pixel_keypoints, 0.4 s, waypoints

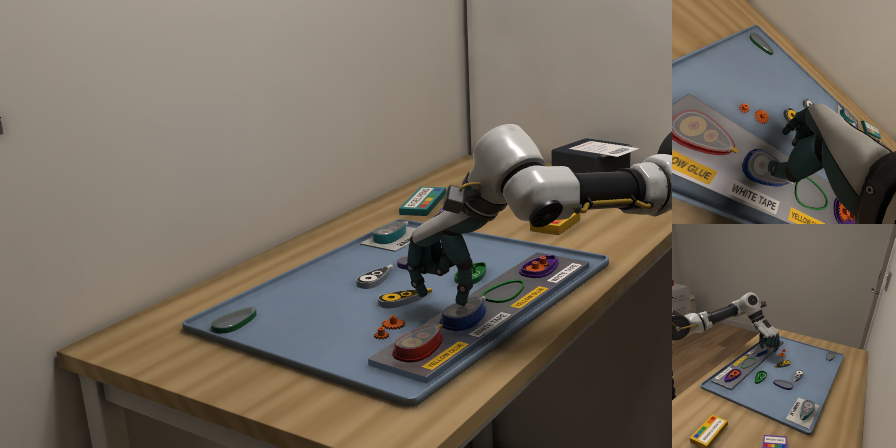R 147 94 1268, 9 95 30, -77 -12 62, 31, tips 16 15 125, 15 79 125, 7 43 74, -10 40 66, -21 39 59. Base. Camera 546, -8 -95 -31

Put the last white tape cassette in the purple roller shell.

R577449529594572531569564527t499504500i500496500m500500501r500500499l500500500 B501500500
